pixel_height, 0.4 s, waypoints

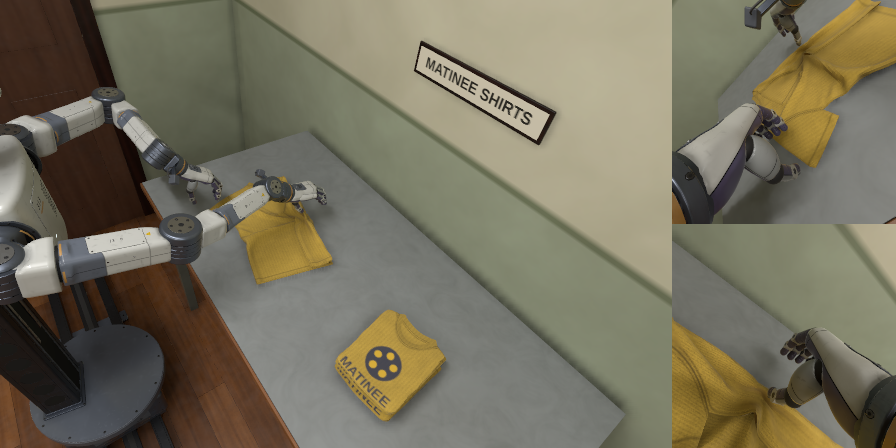R -12 956 1038, 28 94 20, 76 -34 55, 56, tips 15 11 124, 21 82 125, 4 82 125, -13 83 122, -28 85 110. L -359 943 1019, 0 100 0, -90 0 -45, 57, tips 15 -10 124, 21 -83 126, 4 -83 125, -13 -83 122, -28 -86 109. Base. Camera 1026, 6 71 70, 100 -8 0

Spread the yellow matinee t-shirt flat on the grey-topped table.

R287224096489513518499t500500500i500499500m501500500r500499500l500500500 L205197083500500500501t500500500i500500500m500500500r500500500l500500500 B500500500
